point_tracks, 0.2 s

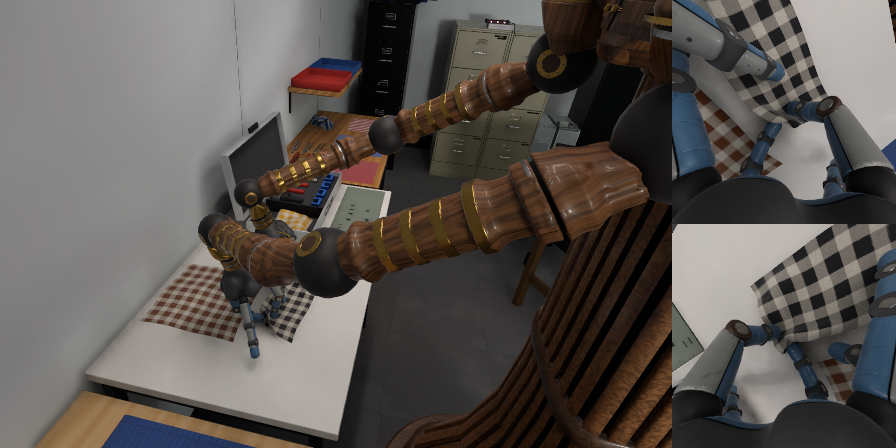R -146 144 1253, 32 80 50, -95 27 17, 20, tips 0 -20 179, 139 0 164, 0 19 178, -140 0 163. L -189 242 1087, 31 81 50, 95 -27 -17, 19, tips 0 20 178, 139 0 163, 0 -18 178, -137 0 165. Base. Camera 1640, 6 -85 -53
0: (271.9, 239.3, 1.193)
1: (293.5, 268.2, 1.250)
2: (281.6, 271.4, 1.256)
3: (0.000, -0.020, 0.179)
4: (0.139, 0.000, 0.164)
5: (0.000, 0.019, 0.178)
6: (-0.140, 0.000, 0.163)
10: (245.2, 280.7, 1.027)
11: (270.9, 312.1, 1.084)
12: (257.6, 315.4, 1.091)
13: (0.000, 0.020, 0.178)
14: (0.139, 0.000, 0.163)
15: (0.000, -0.018, 0.178)
16: (-0.137, 0.000, 0.165)
base: (0.000, 0.000, 0.000)

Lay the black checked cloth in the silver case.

0: (271.9, 239.2, 1.193)
1: (294.3, 267.9, 1.249)
2: (280.7, 271.6, 1.257)
3: (0.000, -0.023, 0.179)
4: (0.146, 0.000, 0.158)
5: (0.000, 0.022, 0.179)
6: (-0.146, 0.000, 0.157)
10: (245.1, 280.7, 1.027)
11: (272.1, 311.8, 1.084)
12: (256.4, 315.7, 1.091)
13: (0.000, 0.023, 0.179)
14: (0.146, 0.000, 0.157)
15: (0.000, -0.022, 0.179)
16: (-0.143, 0.000, 0.161)
